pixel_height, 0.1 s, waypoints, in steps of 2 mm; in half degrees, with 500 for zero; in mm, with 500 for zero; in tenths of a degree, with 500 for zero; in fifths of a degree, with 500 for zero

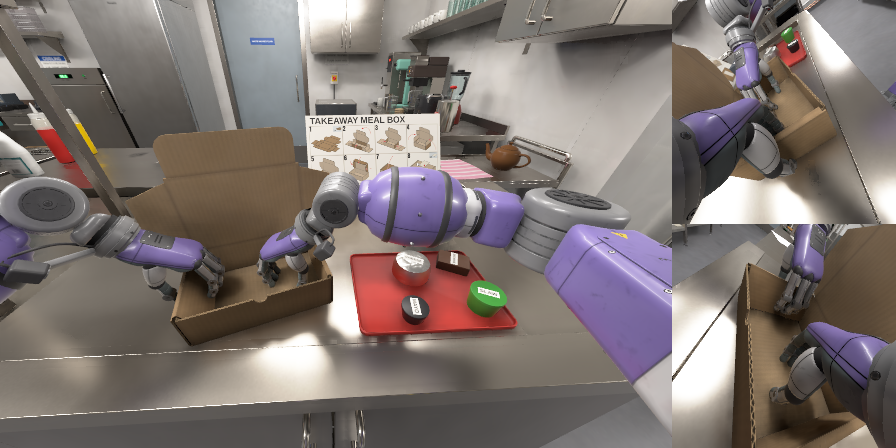R -103 358 313, 0 100 0, -98 0 20, 44, tips 15 17 124, 21 76 125, 4 77 125, -13 78 121. L -261 338 267, 0 100 0, -94 0 -34, 37, tips 16 -24 124, 21 -75 125, 4 -76 125, -12 -75 121. Base. Head -14 34. Camera 1273, 0 56 83, 100 0 0

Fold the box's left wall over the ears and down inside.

R286283454500500500502t500498500i500501500m500499500r500500500 L192294467500501501494t500498500i500504500m500503500r500500500 B500500500 E502500
